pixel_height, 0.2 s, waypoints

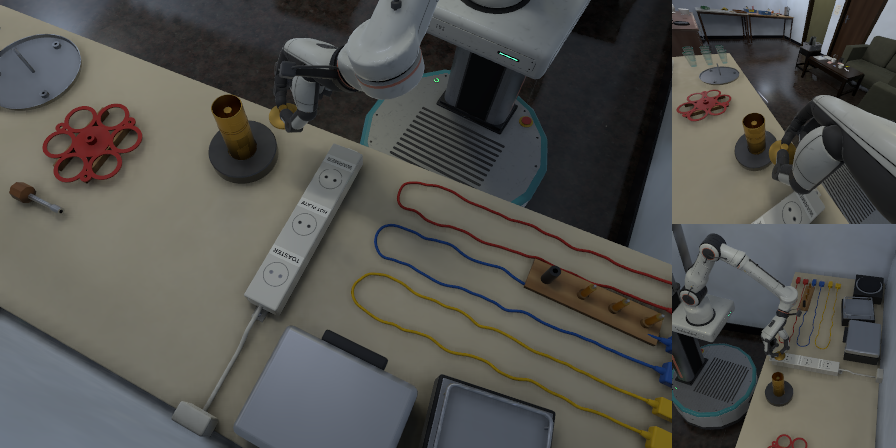R -123 682 538, -44 89 -13, -27 1 96, 1, tips 25 50 154, 26 81 156, 9 64 89, -14 61 79, -31 60 72. Camera 859, -4 90 42, 100 4 0

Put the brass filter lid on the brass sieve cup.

R234094198500497501499t501507497i502492497m500499500r500500500l501499501
